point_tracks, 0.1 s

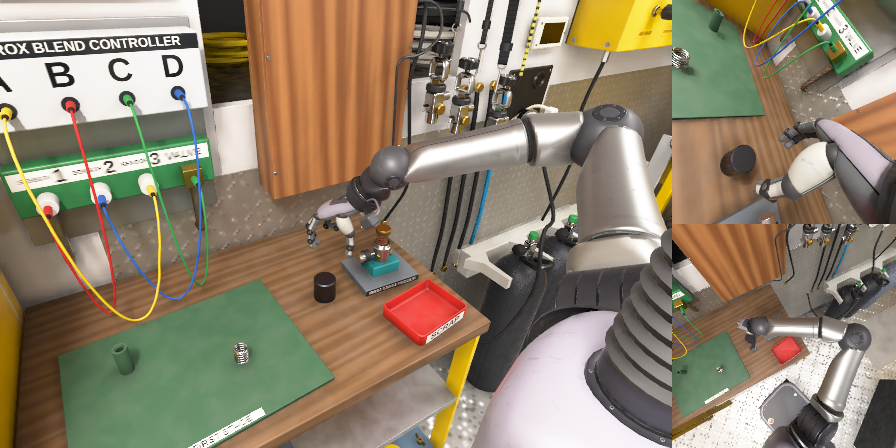R -9 42 747, -3 84 54, -91 -25 34, 57, tips 13 4 104, 20 74 106, 6 74 106, -8 34 55. Base. Camera 553, 3 -84 -54
0: (331.6, 188.6, 0.683)
1: (349.1, 250.8, 0.734)
2: (312.0, 239.9, 0.760)
3: (0.013, 0.004, 0.104)
4: (0.020, 0.074, 0.106)
5: (0.006, 0.074, 0.106)
6: (-0.008, 0.034, 0.055)
base: (0.000, 0.000, 0.000)

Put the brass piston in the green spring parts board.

0: (351.9, 162.7, 0.677)
1: (365.0, 227.7, 0.727)
2: (333.8, 216.7, 0.757)
3: (0.013, 0.009, 0.104)
4: (0.020, 0.070, 0.106)
5: (0.005, 0.069, 0.106)
6: (-0.008, 0.034, 0.054)
